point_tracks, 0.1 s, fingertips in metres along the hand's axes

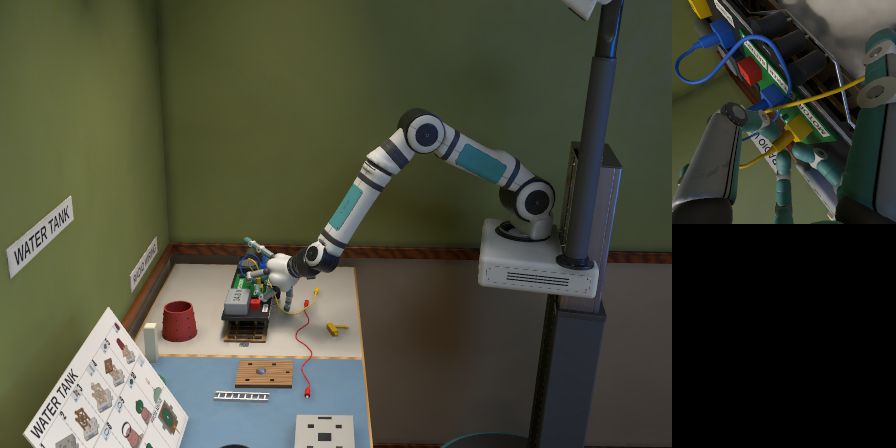R -221 162 1955, -74 31 60, -47 41 -79, 24, tips 0 -20 133, 113 -37 129, 10 16 132, -12 16 133, -113 -37 129. Base. Camera 902, 3 -94 -33
0: (285.7, 269.7, 1.883)
1: (260.0, 277.5, 1.972)
2: (251.3, 285.0, 1.937)
3 thumb: (0.000, -0.020, 0.133)
4 index: (0.113, -0.037, 0.129)
5 middle: (0.010, 0.016, 0.132)
6 ring: (-0.012, 0.016, 0.133)
7 little: (-0.113, -0.037, 0.129)
base: (0.000, 0.000, 0.000)

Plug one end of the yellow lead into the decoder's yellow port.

0: (286.8, 269.0, 1.881)
1: (261.1, 276.7, 1.970)
2: (252.2, 284.4, 1.935)
5 middle: (0.015, 0.016, 0.134)
